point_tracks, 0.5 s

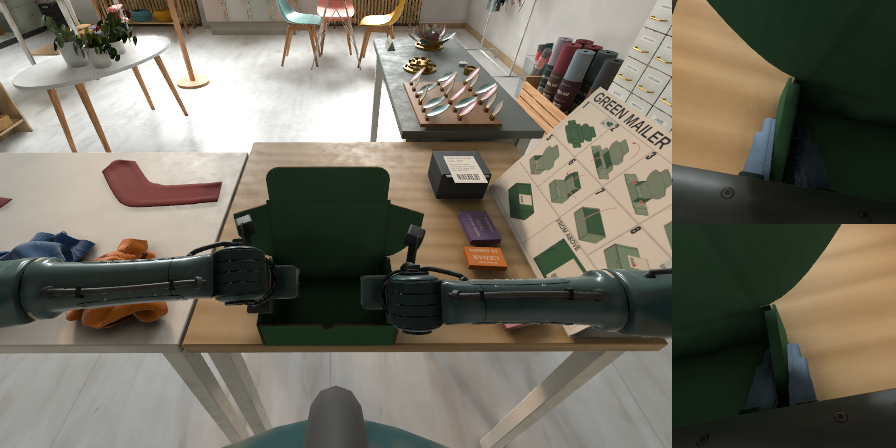R 94 111 600, 0 9 100, 100 0 0, 9. L -112 115 600, 2 26 97, 100 -2 -1, 19. Base. Head 0 43. Camera 527, 0 -73 -68
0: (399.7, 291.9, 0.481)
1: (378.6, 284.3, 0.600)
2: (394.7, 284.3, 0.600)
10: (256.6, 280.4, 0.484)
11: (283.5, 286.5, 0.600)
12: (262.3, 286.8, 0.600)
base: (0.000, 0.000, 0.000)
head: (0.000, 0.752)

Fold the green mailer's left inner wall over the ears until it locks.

0: (399.7, 291.4, 0.481)
1: (381.2, 284.0, 0.601)
2: (392.4, 284.0, 0.601)
10: (255.7, 282.7, 0.488)
11: (279.0, 289.0, 0.603)
12: (262.4, 289.0, 0.603)
